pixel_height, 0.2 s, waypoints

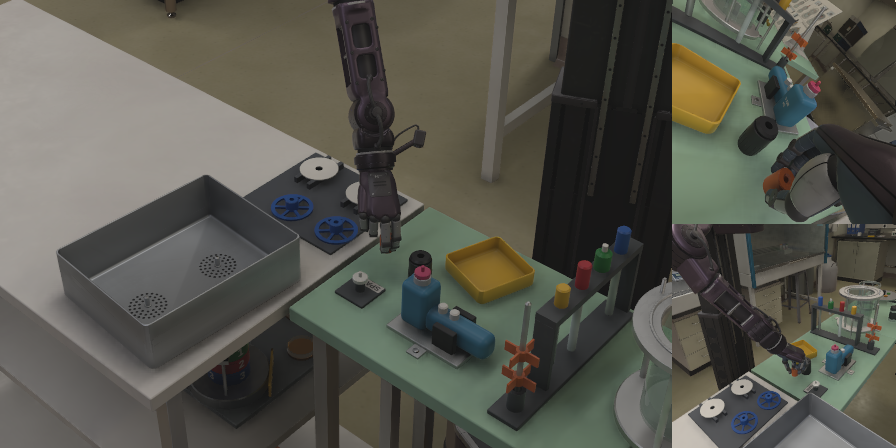R 72 1112 1391, 0 100 0, 12 0 -99, 13, tips 13 26 104, 20 52 105, 5 52 105, -9 35 47, -18 35 43. Base. Camera 1164, 0 61 79, 100 1 0

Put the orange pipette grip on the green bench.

R385249027500502501487t502519493i498489496m500492497r500500500l500500500 B500500500
